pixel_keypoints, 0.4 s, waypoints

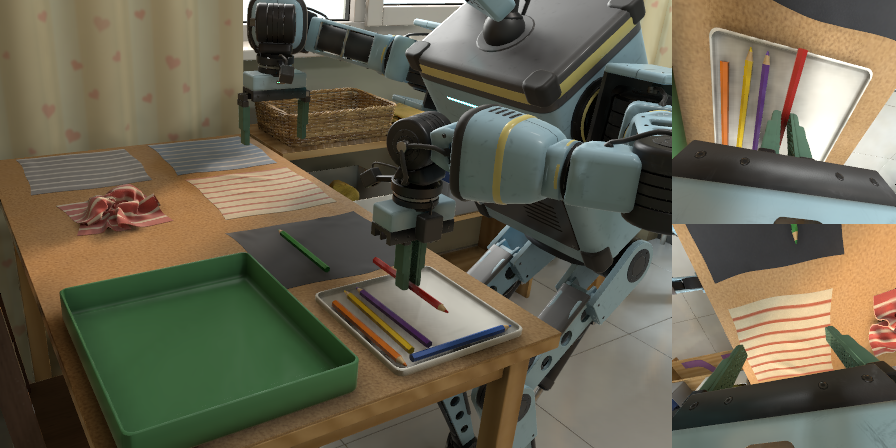R -120 -172 1292, -5 92 39, -85 17 -50, 110. L 105 79 972, -4 92 40, 85 -17 49, 11. Base. Camera 506, 5 -92 -40

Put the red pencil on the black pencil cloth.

R439273500 L511400612515503605501507608
